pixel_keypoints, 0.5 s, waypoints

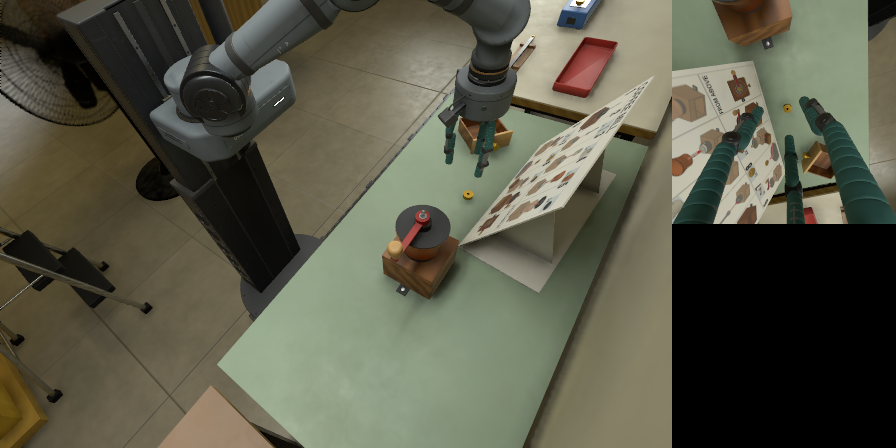R 290 -142 784, 14 59 80, -97 -9 23, 65. Base. Camera 759, -15 -59 -80

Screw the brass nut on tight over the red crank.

R640388663649444644615438645
